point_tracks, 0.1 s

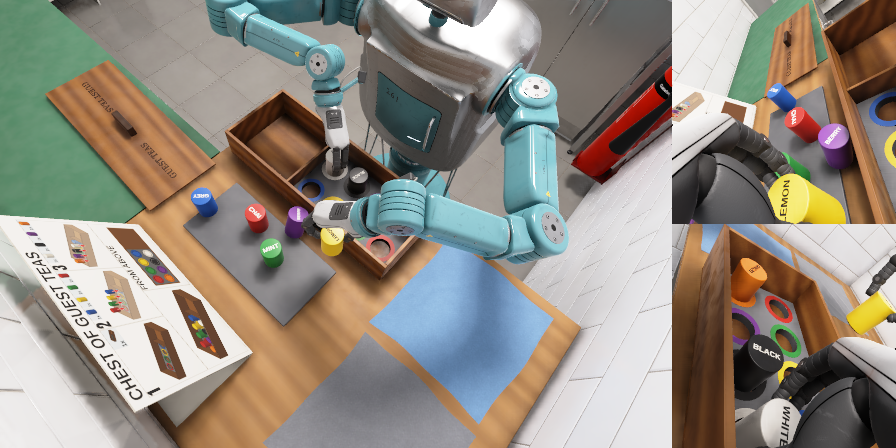R 3 -167 934, -3 43 90, 16 89 -42, 39, tips 15 19 124, 22 73 125, 4 75 125. L -5 18 748, -3 43 90, 95 29 -10, 40, tips 15 -20 124, 21 -74 125, 4 -75 125. Base. Camera 844, 3 -43 -90
0: (338.2, 122.7, 0.826)
1: (334.2, 145.5, 0.947)
2: (338.2, 165.2, 0.922)
3: (0.015, 0.019, 0.124)
4: (0.022, 0.073, 0.125)
5: (0.004, 0.075, 0.125)
10: (334.3, 203.1, 0.639)
11: (346.7, 236.6, 0.745)
12: (317.9, 227.8, 0.751)
13: (0.015, -0.020, 0.124)
14: (0.021, -0.074, 0.125)
15: (0.004, -0.075, 0.125)
base: (0.000, 0.000, 0.000)

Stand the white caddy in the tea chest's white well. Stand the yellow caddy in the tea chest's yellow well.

0: (338.2, 123.9, 0.830)
1: (334.6, 148.8, 0.947)
2: (337.6, 163.7, 0.929)
3: (0.015, 0.034, 0.121)
4: (0.020, 0.064, 0.123)
5: (0.005, 0.068, 0.123)
10: (334.4, 203.0, 0.639)
11: (343.2, 235.5, 0.745)
12: (321.5, 228.9, 0.750)
13: (0.014, -0.035, 0.121)
14: (0.020, -0.064, 0.123)
15: (0.004, -0.069, 0.124)
